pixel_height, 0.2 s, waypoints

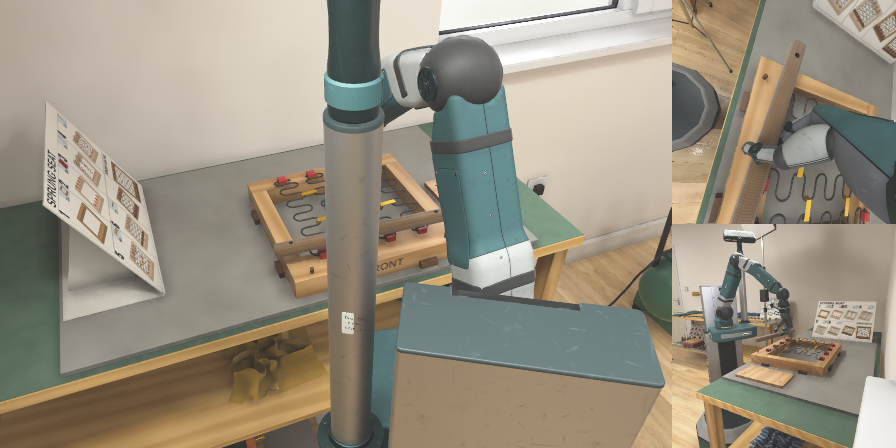R 47 720 939, 56 83 0, -82 56 16, 0, tips 58 25 119, 20 39 114, 5 40 64. Base. Camera 830, -1 61 79, 100 1 0

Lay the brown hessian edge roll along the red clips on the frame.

R375228102500489498500t494507501i500499499m500500500 B500500500
